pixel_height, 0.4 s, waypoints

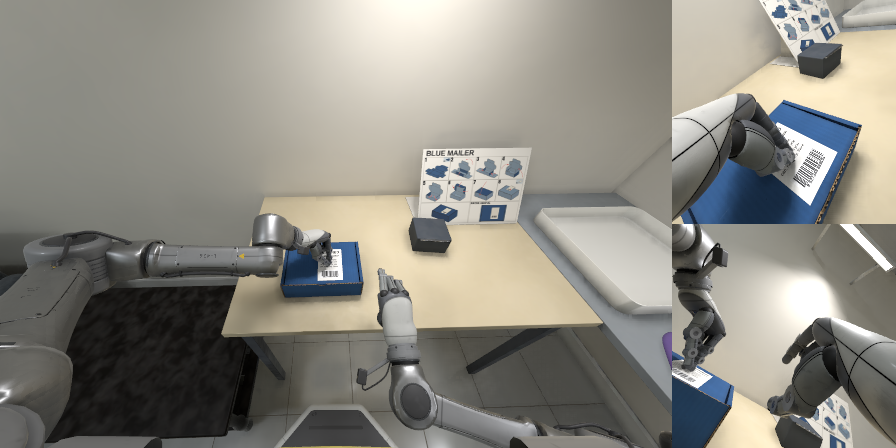R 113 512 291, -3 47 88, -2 -88 47, 34, tips 13 16 134, 16 86 135, 7 47 80, -11 44 71. L -26 576 410, 29 94 -18, -54 1 -84, 0, tips 18 -46 133, 18 -54 135, 7 -49 68, -11 -46 60. Base. Head 0 45. Camera 666, 0 71 71, 100 0 0

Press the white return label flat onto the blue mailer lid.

R379284154500500500499t500500500i500500500m500500500r500500500 L327259102499500500500t505462479i509539475m500500499r500500500 B500500500
